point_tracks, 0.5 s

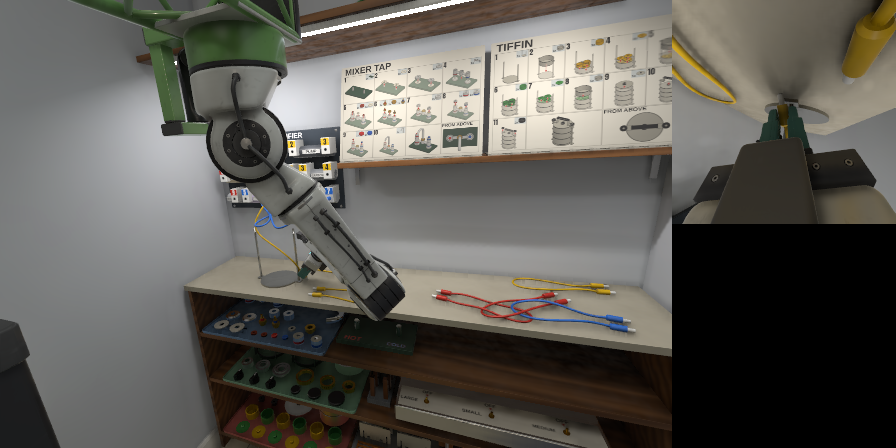R -116 173 1092, -49 59 65, -34 56 -76, 15. Base. Camera 476, -7 -96 -26
0: (317.6, 253.8, 1.014)
1: (304.6, 268.1, 1.105)
2: (300.5, 274.6, 1.079)
base: (0.000, 0.000, 0.000)

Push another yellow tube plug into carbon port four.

0: (320.0, 253.6, 0.999)
1: (305.0, 268.4, 1.085)
2: (302.7, 272.4, 1.070)
